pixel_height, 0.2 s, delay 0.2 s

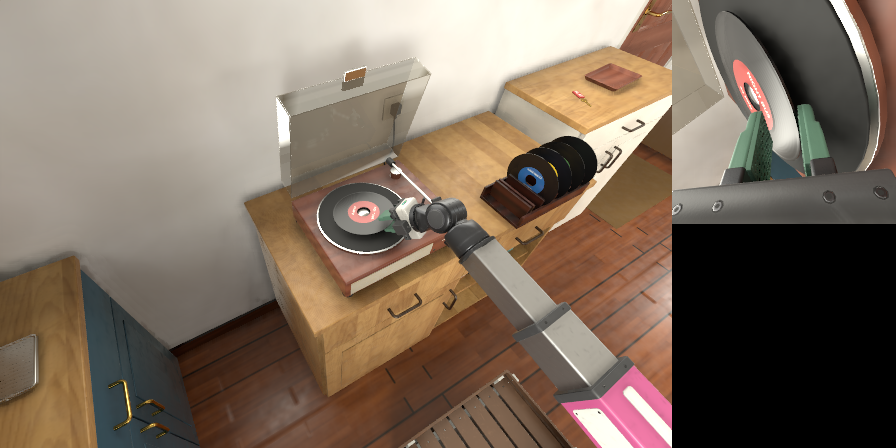R 142 699 592, -58 66 47, 51 75 -41, 26. Camera 828, 0 77 64, 100 0 0

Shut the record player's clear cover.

R393223128499500499500
